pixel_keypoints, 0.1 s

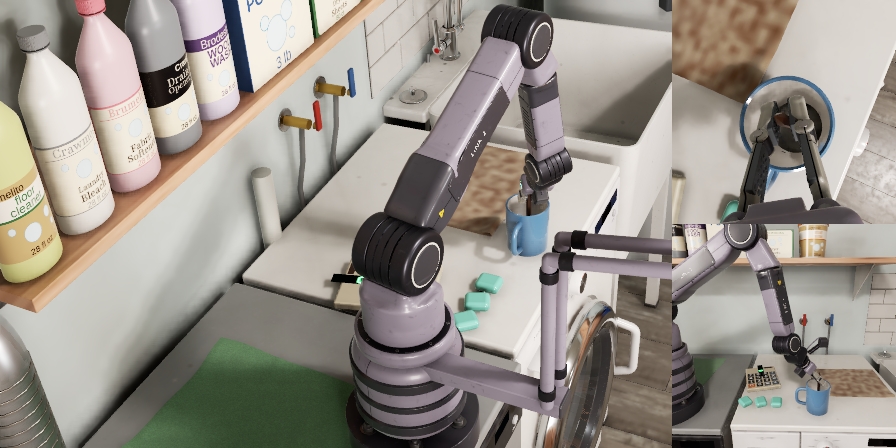R 350 -50 1846, 2 25 97, 99 -15 2, 8. Camera 1182, -11 -81 -58

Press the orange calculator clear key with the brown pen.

R701429500678460500702455500
